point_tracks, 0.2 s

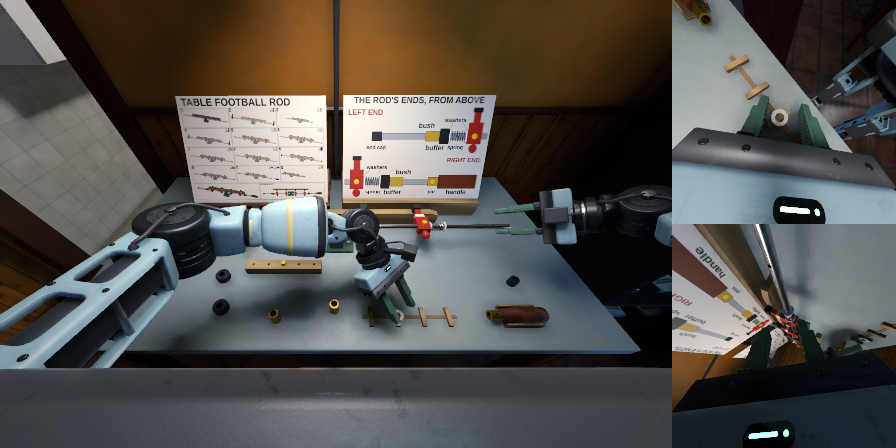R 401 -7 543, -70 7 71, -1 99 -11, 38. L 143 184 485, 48 87 15, -74 49 -46, 42. Base. Head 0 46. Camera 1429, 0 -69 -72
0: (572.1, 215.4, 0.458)
1: (499.3, 208.5, 0.546)
2: (501.1, 232.1, 0.540)
10: (376.1, 261.3, 0.467)
11: (392.0, 317.7, 0.471)
12: (409.4, 298.8, 0.500)
base: (0.000, 0.000, 0.000)
head: (-0.001, 0.807)

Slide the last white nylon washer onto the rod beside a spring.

0: (572.0, 215.4, 0.458)
1: (499.3, 208.5, 0.546)
2: (501.0, 232.1, 0.540)
10: (374.8, 263.3, 0.476)
11: (390.4, 318.6, 0.480)
12: (407.5, 299.9, 0.509)
